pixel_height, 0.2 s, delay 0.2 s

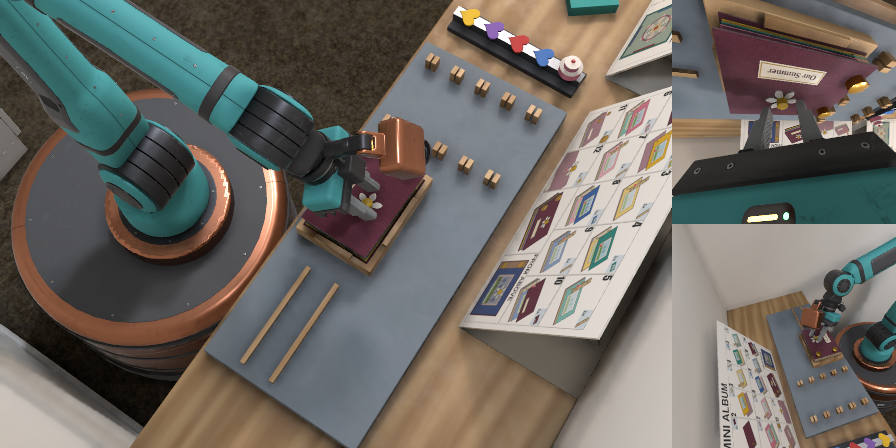R -10 1038 455, 51 86 -6, 11 0 99, 34. Base. Camera 1140, -5 93 37, 100 5 0

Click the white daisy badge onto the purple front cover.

R353171169 B500500500
